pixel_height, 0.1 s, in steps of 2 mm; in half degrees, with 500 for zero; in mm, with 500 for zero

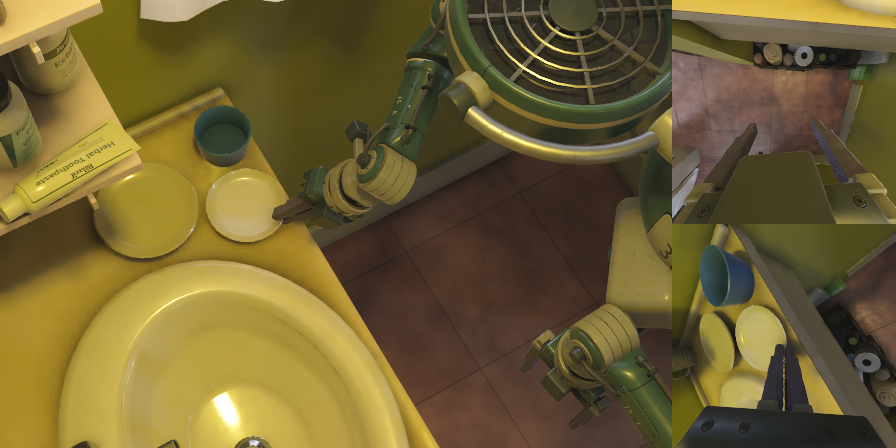R -2 1330 593, -54 83 13, 81 55 -19, 2. L 340 1289 337, 0 100 0, -63 0 78, 80. Camera 2167, 5 92 40, 100 -5 0

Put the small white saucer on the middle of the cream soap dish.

R285208428499496499498 L552392439
